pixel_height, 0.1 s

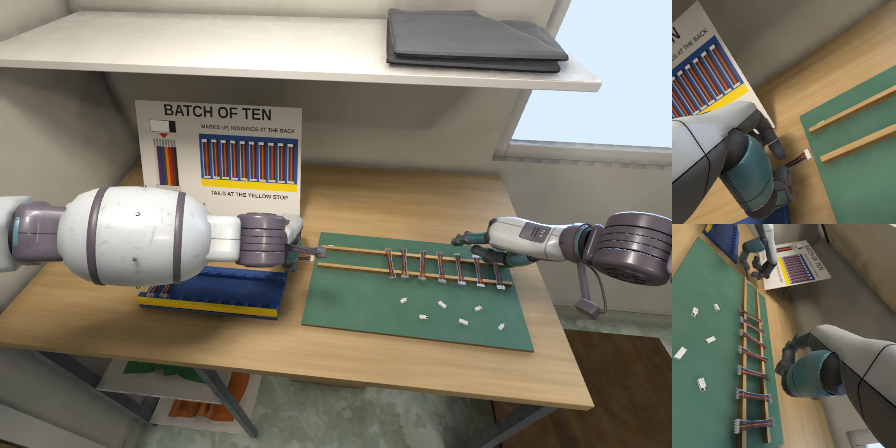R 335 538 434, 10 91 41, -80 -17 57, 0, tips 44 96 117, 40 136 150, 7 50 80. L -100 613 488, 1 100 8, -1 8 -100, 3, tips 24 -42 133, 27 -75 135, 9 -55 92. Base. Head 0 46. Camera 629, 0 72 70, 100 0 0

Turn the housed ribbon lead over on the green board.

R493254091t500500500i500500500m500500500 L293256014500500501501t500499500i500500500m500501499 B500500500
